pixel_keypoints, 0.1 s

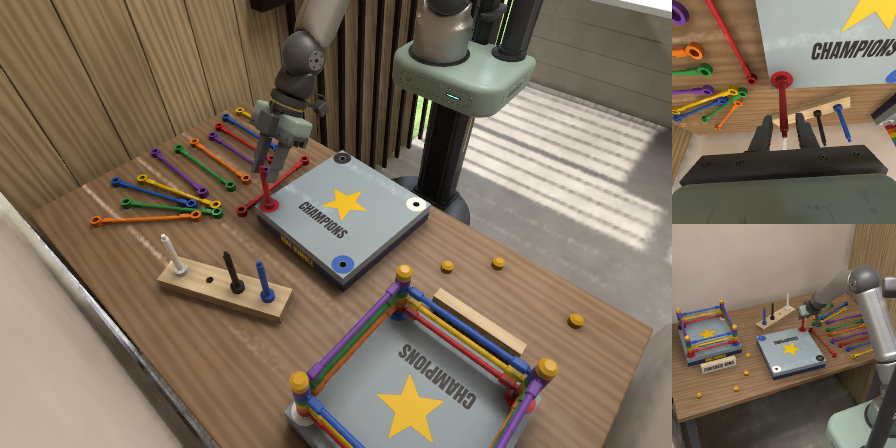R -137 -101 786, -37 87 34, 74 49 -46, 32. Base. Camera 654, -2 -67 -74

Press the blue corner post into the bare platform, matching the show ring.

R454309479425392480442410479 B500500500
